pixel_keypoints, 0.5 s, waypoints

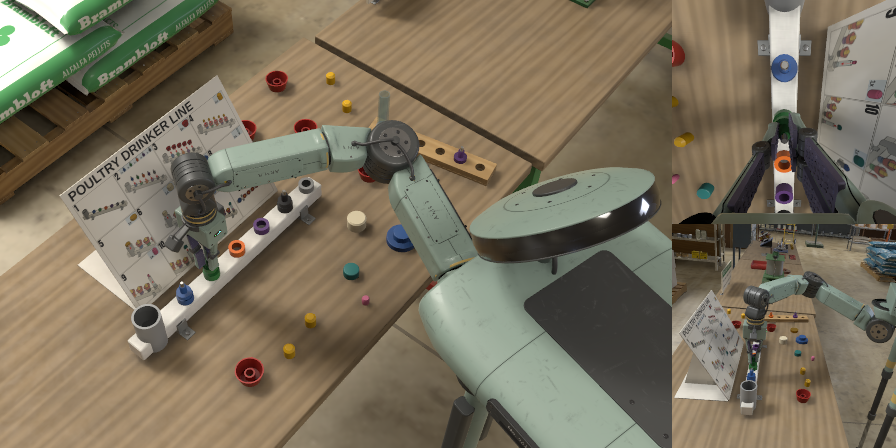R -252 70 1739, 0 61 79, -77 -50 39, 11. Base. Camera 1528, 0 -61 -79

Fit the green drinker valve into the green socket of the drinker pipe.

R368508512378567512370557511 B500500500
